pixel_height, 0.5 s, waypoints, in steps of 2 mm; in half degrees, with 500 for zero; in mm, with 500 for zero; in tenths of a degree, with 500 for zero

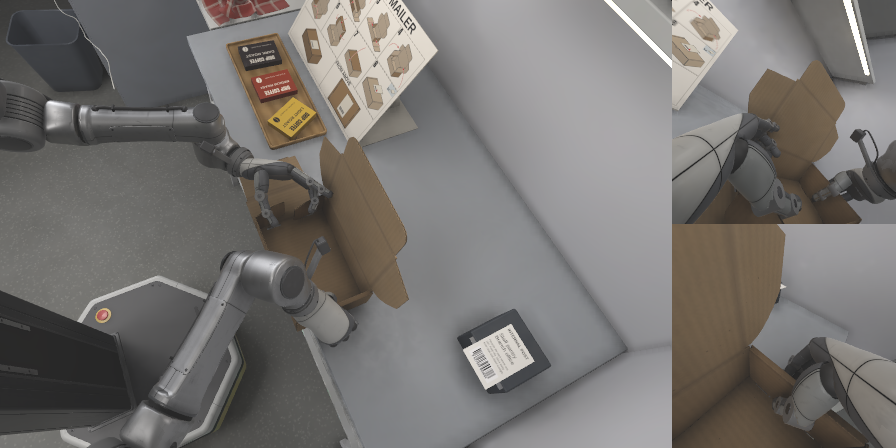R 85 798 174, 16 94 30, 67 12 -73, 5, tips 16 37 132, 23 60 132, 7 56 137, -11 58 132. L -17 735 359, 38 18 -91, -92 20 -35, 85, tips 12 -11 134, 27 -135 124, 7 -91 135, -8 -95 131. Base. Camera 1622, 9 90 42, 100 -10 0

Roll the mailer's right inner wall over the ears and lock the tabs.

R336311407491499491495t503529488i499494498m498485492r500500500 L290213441498500502504t500503500i500495497m500500500r497503501 B500500500
